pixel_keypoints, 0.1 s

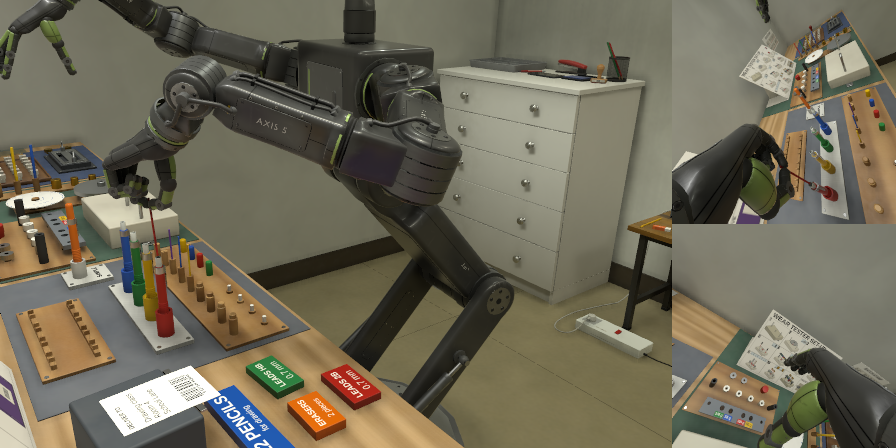R -579 -299 1203, 0 93 36, -90 16 -41, 96, tips 15 -12 123, 21 106 124, 4 106 125, -13 107 122, -28 104 102. L -274 -19 895, -7 92 39, 90 22 -38, 0, tips 17 -36 106, 19 -51 108, 7 -44 71, -10 -40 62, -21 -39 56. Base. Camera 505, 0 -93 -36

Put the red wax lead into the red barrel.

R193174500 L308366503319488502305482503t500498499i500502499m500500501r500500500l500500500 B500500500
